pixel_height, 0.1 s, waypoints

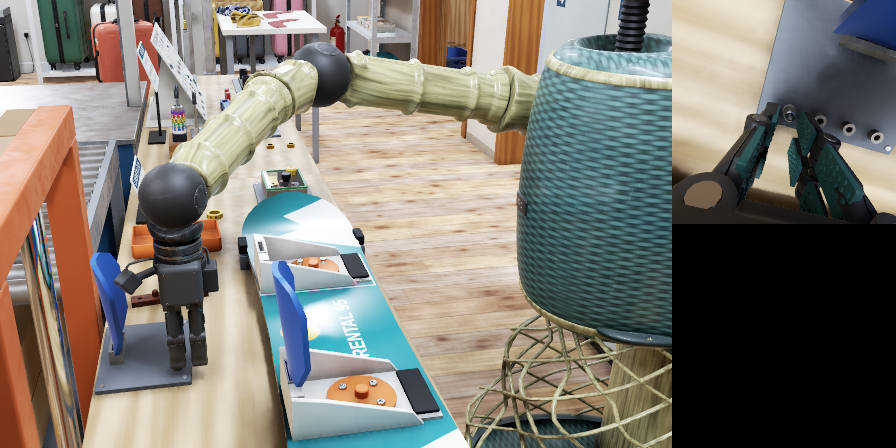R -207 560 861, 1 100 0, -19 0 98, 22. Base. Camera 600, 0 39 92, 100 0 0

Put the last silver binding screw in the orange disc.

R187347040501500499478 B500500500
